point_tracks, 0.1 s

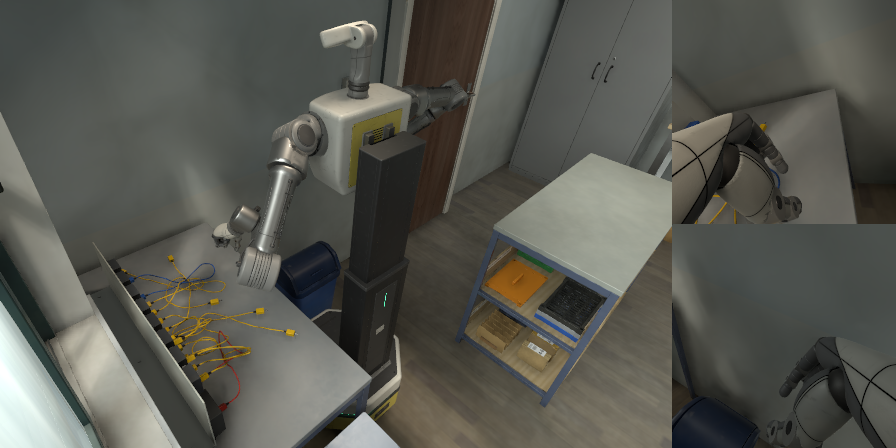R 50 -267 1957, -25 90 35, -77 -41 48, 18, tips 15 27 134, 17 75 135, 7 47 81, -11 44 71. L -398 85 1557, 2 69 73, 95 22 -23, 18, tips 15 -27 135, 16 -75 135, 7 -47 80, -11 -43 71. Base. Camera 1146, 4 -79 -61
0: (352.4, 142.1, 1.914)
1: (348.7, 168.0, 1.947)
2: (342.5, 165.3, 1.966)
3: (0.015, 0.027, 0.134)
4: (0.017, 0.075, 0.135)
5: (0.007, 0.047, 0.081)
6: (-0.011, 0.044, 0.071)
10: (222.9, 223.6, 1.470)
11: (234.1, 246.6, 1.553)
12: (225.2, 244.2, 1.561)
13: (0.015, -0.027, 0.135)
14: (0.016, -0.075, 0.135)
15: (0.007, -0.047, 0.080)
16: (-0.011, -0.043, 0.071)
base: (0.000, 0.000, 0.000)

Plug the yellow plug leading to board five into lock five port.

0: (352.4, 142.1, 1.914)
1: (348.8, 168.0, 1.947)
2: (342.5, 165.3, 1.966)
10: (222.9, 223.6, 1.470)
11: (234.1, 246.5, 1.553)
12: (225.3, 244.2, 1.561)
14: (0.016, -0.074, 0.135)
base: (0.000, 0.000, 0.002)
